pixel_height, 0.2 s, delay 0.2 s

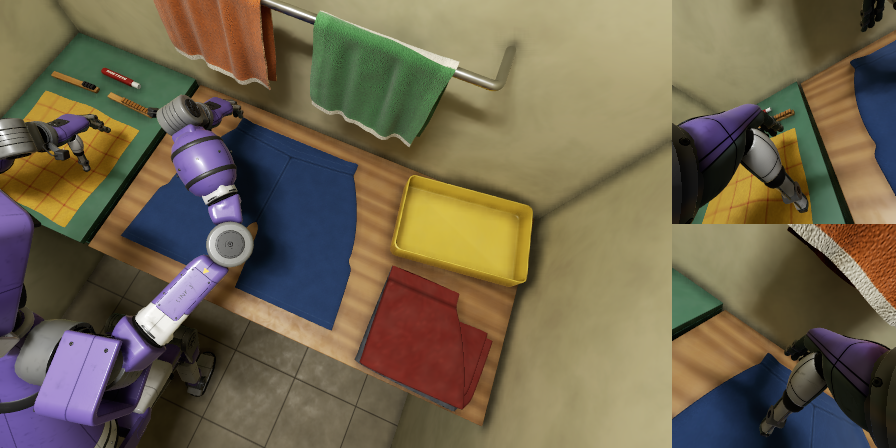R -267 854 567, 0 100 0, 39 0 92, 96, tips 15 -12 123, 21 106 124, 4 106 125, -13 107 122. L -579 849 495, 0 100 0, -18 0 -98, 96, tips 15 12 123, 21 -106 124, 4 -106 125, -13 -107 122. Base. Camera 987, 5 94 33, 100 -5 0

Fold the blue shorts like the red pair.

R222125129500500500485t500512501i500488501m500487500r500487500 L098154137500503500485t500487501i500512501m500513500r500513500 B500500500
